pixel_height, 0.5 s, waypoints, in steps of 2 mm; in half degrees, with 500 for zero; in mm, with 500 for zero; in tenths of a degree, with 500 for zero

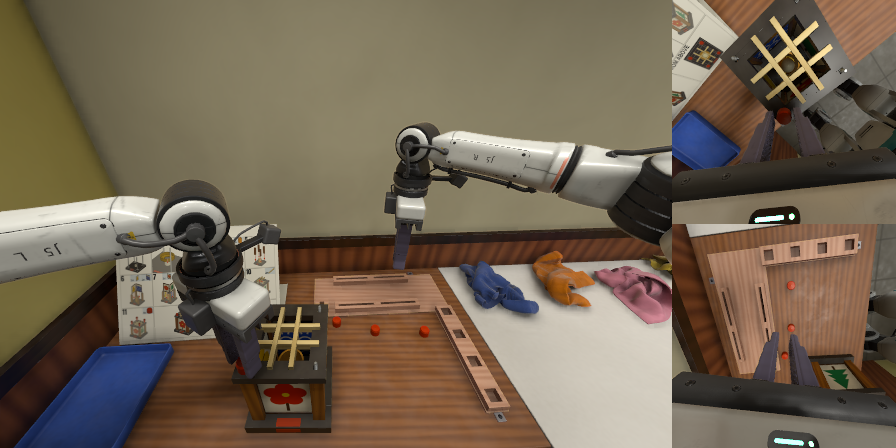R 143 347 438, 0 100 0, -20 0 -98, 18. L -146 377 224, 0 100 0, 86 0 -51, 32. Base. Camera 1374, 0 50 87, 100 0 0

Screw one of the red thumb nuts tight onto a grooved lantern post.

R398259513 L242359498500367500500 B500500500
